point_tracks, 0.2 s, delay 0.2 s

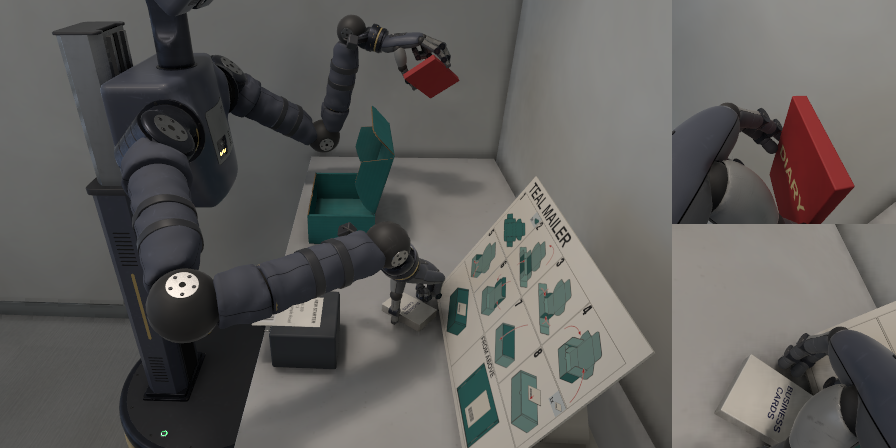R 141 155 930, 1 86 51, 68 -38 63, 75, tips 15 2 125, 23 92 126, 6 92 125, -10 40 66, -21 39 59. L 227 -365 1186, 59 77 24, -75 41 52, 77, tips 16 -1 124, 23 -96 125, 6 -91 125, -10 -43 56, -22 -42 51. Base. Camera 1380, -1 -86 -51
0: (413.4, 252.2, 0.869)
1: (393.5, 316.7, 0.901)
2: (422.8, 292.7, 0.960)
3: (0.015, 0.002, 0.125)
4: (0.023, 0.092, 0.126)
5: (0.006, 0.092, 0.125)
6: (-0.010, 0.040, 0.066)
7: (-0.021, 0.039, 0.059)
10: (400.6, 30.5, 1.158)
11: (411.7, 84.3, 1.212)
12: (445.5, 61.3, 1.161)
13: (0.016, -0.001, 0.124)
14: (0.023, -0.096, 0.125)
15: (0.006, -0.091, 0.125)
16: (-0.010, -0.043, 0.056)
17: (-0.022, -0.042, 0.051)
base: (0.000, 0.000, 0.000)

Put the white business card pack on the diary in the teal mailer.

0: (413.3, 255.0, 0.872)
1: (393.7, 319.2, 0.904)
2: (422.7, 295.2, 0.963)
4: (0.024, 0.092, 0.126)
5: (0.006, 0.091, 0.125)
6: (-0.010, 0.040, 0.067)
7: (-0.021, 0.040, 0.059)
10: (400.5, 30.3, 1.158)
11: (414.1, 82.4, 1.208)
12: (442.8, 63.0, 1.165)
13: (0.016, -0.019, 0.124)
14: (0.022, -0.084, 0.126)
15: (0.007, -0.087, 0.125)
16: (-0.010, -0.044, 0.055)
